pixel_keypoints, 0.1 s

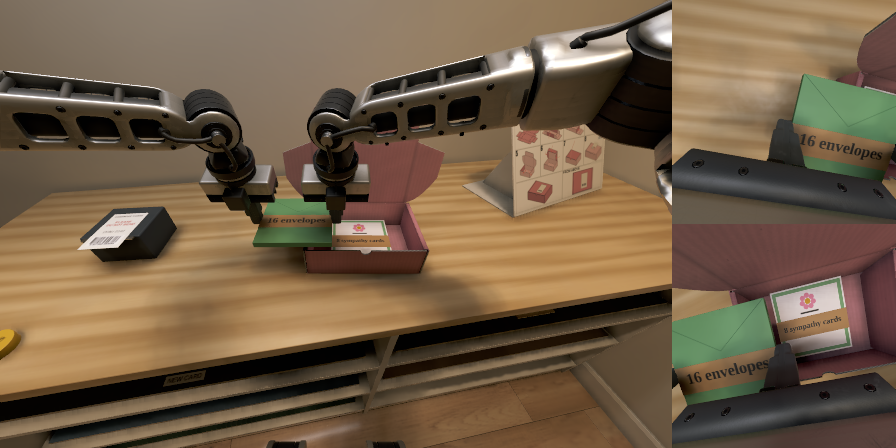R 1 -15 463, 1 56 83, 100 0 -1, 0. L -163 -14 463, -1 57 82, 100 0 1, 0. Base. Head 0 40. Camera 401, 0 -76 -65

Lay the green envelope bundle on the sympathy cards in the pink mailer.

R532421503521487502530487502 L437421504455486503445486504 B500500500
